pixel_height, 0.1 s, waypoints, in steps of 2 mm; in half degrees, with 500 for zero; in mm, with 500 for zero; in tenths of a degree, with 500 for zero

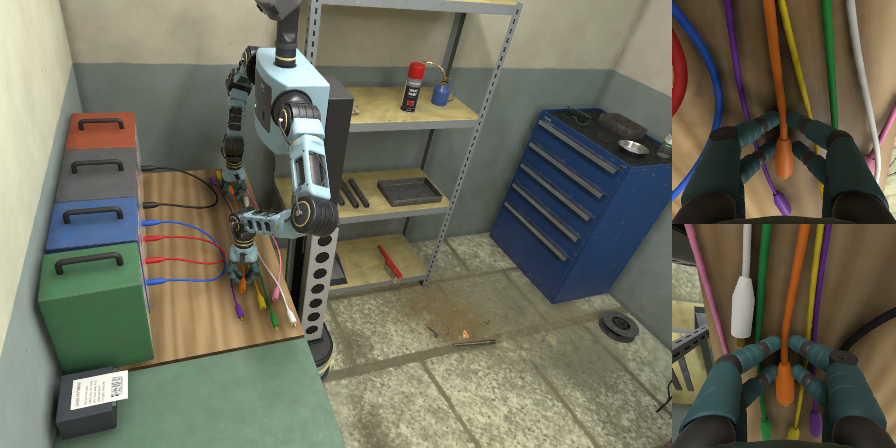R -273 1050 1533, -2 100 4, -90 0 -44, 5, tips 18 -10 131, 19 12 131, -19 15 131, -19 -14 131. L -162 1051 1080, 1 100 -5, 100 0 8, 4, tips 19 9 130, 19 -11 130, -19 -15 130, -19 15 130. Base. Camera 1916, 8 60 80, 99 -13 0

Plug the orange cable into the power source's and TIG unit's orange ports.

R233189445500500500495t500514493i500481490m500480491r500520490 L243270444500500500496t500481489i500528483m500529484r500472485 B500500500
